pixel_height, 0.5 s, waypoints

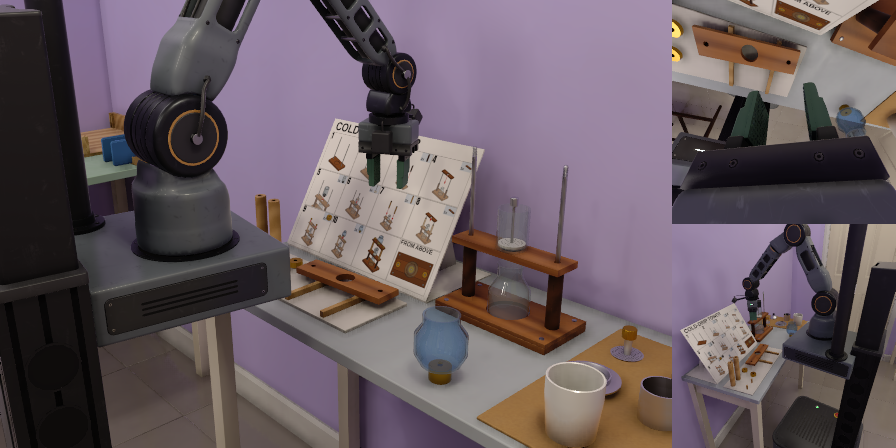R 87 359 1261, 0 100 0, 93 0 -36, 40. Base. Camera 588, -1 33 94, 100 2 0

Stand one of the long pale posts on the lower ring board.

R308180193501451500500 B500500500
